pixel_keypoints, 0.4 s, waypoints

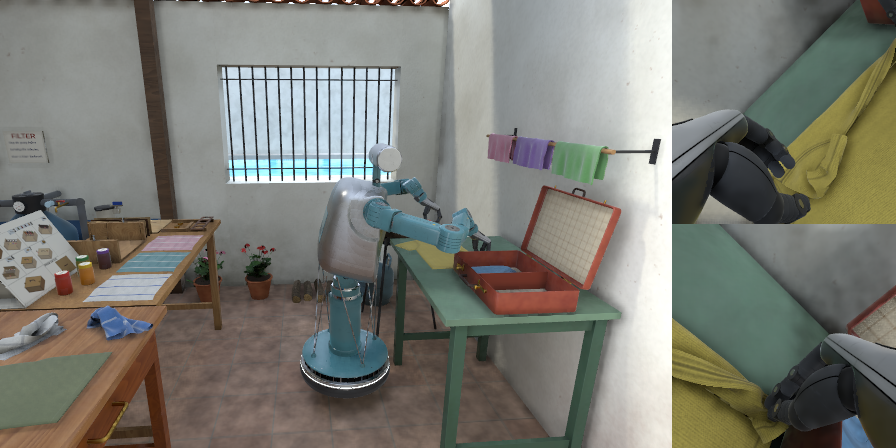R 659 151 1814, 0 96 27, 100 -2 7, 0, tips 13 41 125, 21 46 124, 2 48 125. L 499 -5 2066, 0 96 27, -100 2 -7, 30, tips 15 -24 124, 21 -69 125, 4 -70 125. Base. Camera 682, 0 -96 -27

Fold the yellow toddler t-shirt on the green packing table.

R642510499t506529487i497483491m503490495 L595464500590497500597497500t500500500i500499500m500500500 B500500500
